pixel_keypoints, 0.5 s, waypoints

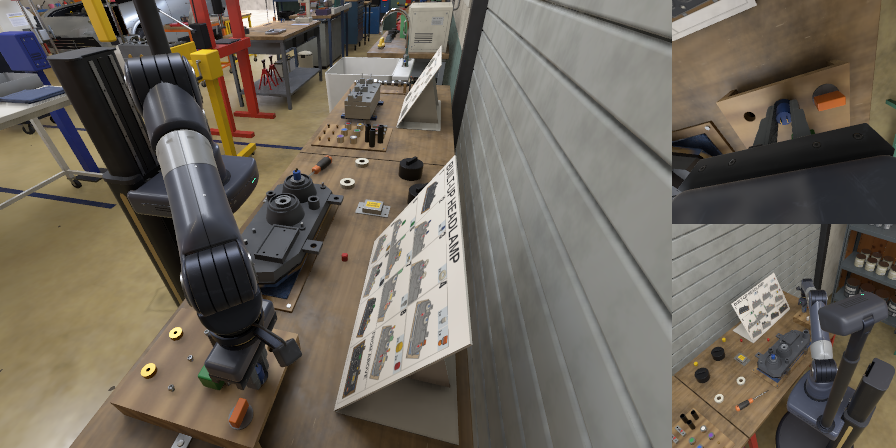R -125 235 496, 3 78 62, -25 61 -75, 20. Base. Camera 1417, -3 -78 -63

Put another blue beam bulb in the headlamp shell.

R398582418420654417414672445 B500500500
